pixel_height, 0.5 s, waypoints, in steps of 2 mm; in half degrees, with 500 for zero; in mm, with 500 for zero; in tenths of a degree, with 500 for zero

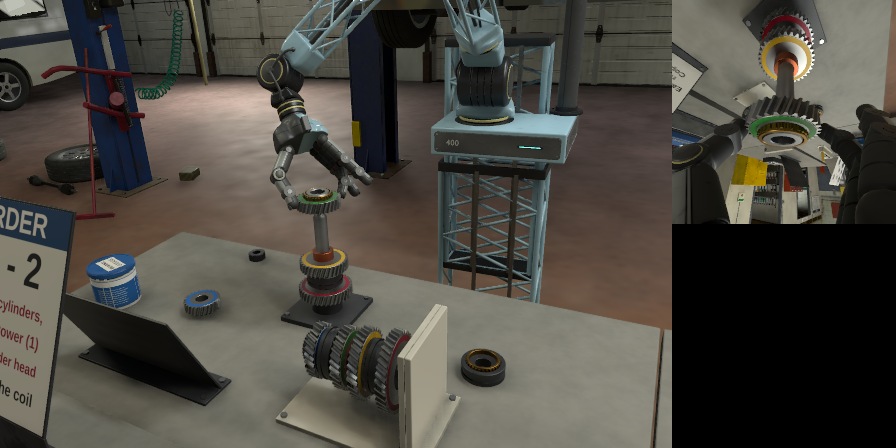R -68 421 1139, 24 82 -52, 91 0 42, 88, tips 0 -58 176, 30 98 176, 0 53 178, -30 107 171. Base. Camera 1628, -3 40 92, 100 7 0

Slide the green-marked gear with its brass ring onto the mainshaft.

R318213580500500500486t500533495i500500500m500450487r500500500 B500500500
